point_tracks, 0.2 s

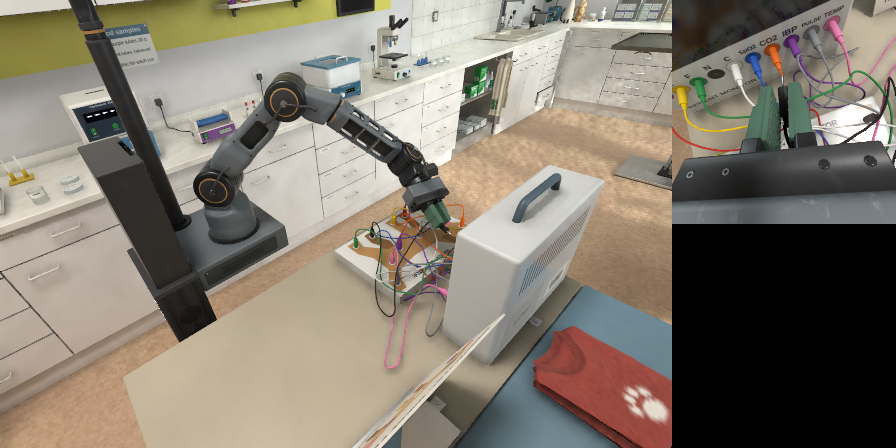R 258 -9 847, 41 85 -33, -90 31 -30, 11. Base. Camera 699, -8 -81 -58
0: (415.9, 180.0, 0.887)
1: (444.6, 217.3, 0.852)
2: (434.4, 221.3, 0.842)
base: (0.000, 0.000, 0.000)

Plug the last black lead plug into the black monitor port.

0: (433.9, 178.5, 0.898)
1: (465.7, 213.3, 0.869)
2: (460.4, 216.5, 0.860)
